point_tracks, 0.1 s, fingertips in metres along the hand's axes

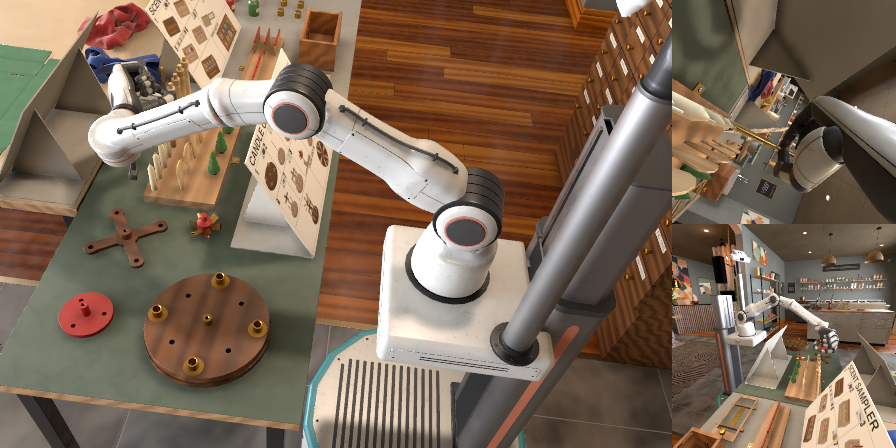R -401 -322 1416, 55 -43 71, -81 -48 34, 0, tips 25 55 155, 27 75 157, 9 61 97, -14 57 87, -30 57 79. Base. Camera 1059, 9 -67 -74
0: (124.4, 101.5, 1.330)
1: (168.2, 88.5, 1.412)
2: (162.1, 85.1, 1.419)
3 thumb: (0.025, 0.055, 0.155)
4 index: (0.027, 0.075, 0.157)
5 middle: (0.009, 0.061, 0.097)
6 ring: (-0.014, 0.057, 0.087)
7 little: (-0.030, 0.057, 0.079)
base: (0.000, 0.000, 0.000)

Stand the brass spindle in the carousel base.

0: (123.0, 94.2, 1.317)
1: (167.3, 81.6, 1.399)
2: (161.2, 78.2, 1.406)
3 thumb: (0.025, 0.061, 0.152)
4 index: (0.027, 0.071, 0.155)
5 middle: (0.009, 0.061, 0.093)
6 ring: (-0.014, 0.058, 0.083)
7 little: (-0.030, 0.058, 0.076)
